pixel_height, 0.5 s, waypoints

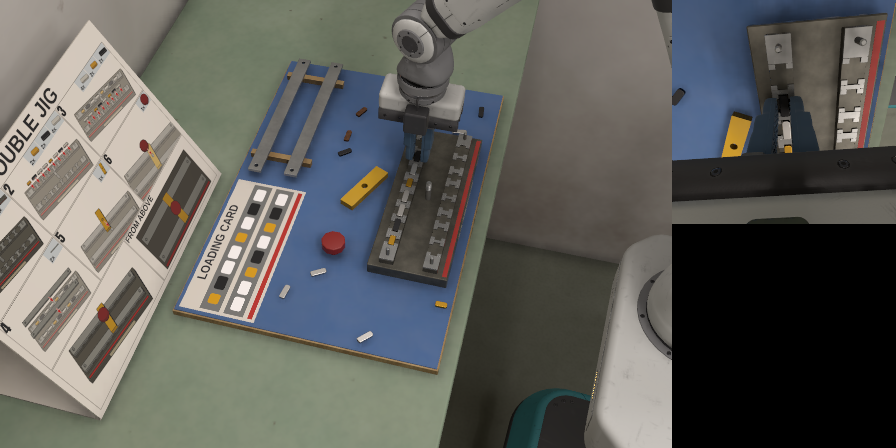R 91 938 901, -1 100 1, 96 1 -27, 11. Camera 991, -2 77 63, 100 3 0

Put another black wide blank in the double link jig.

R417146059500500500507
